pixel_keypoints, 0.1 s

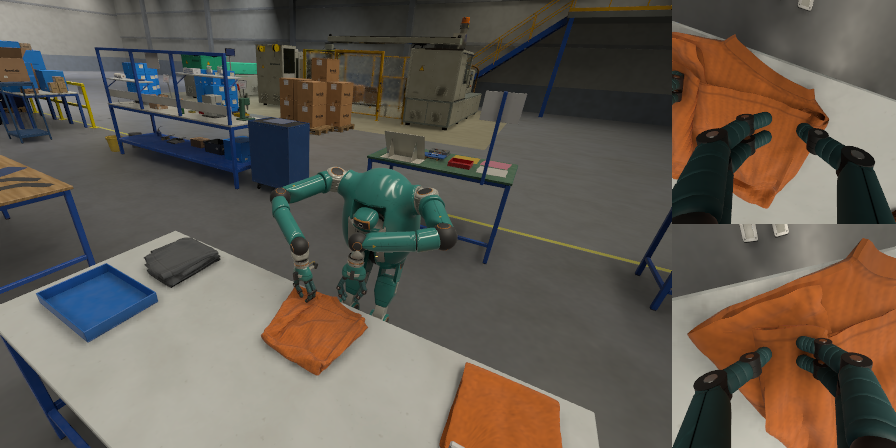R -131 305 1350, 6 93 37, 76 20 -62, 26, tips 0 -22 145, 12 21 146, -12 21 146. L 56 283 1239, -10 92 38, 96 19 -21, 26, tips 0 22 145, 12 -21 147, -12 -21 147. Base. Camera 909, 5 -89 -45

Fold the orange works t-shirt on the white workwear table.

R466570502466605498471609504t500510496i500492498m500493498 L517567500518608501509606499t500500500i500500500m500500500 B500500500
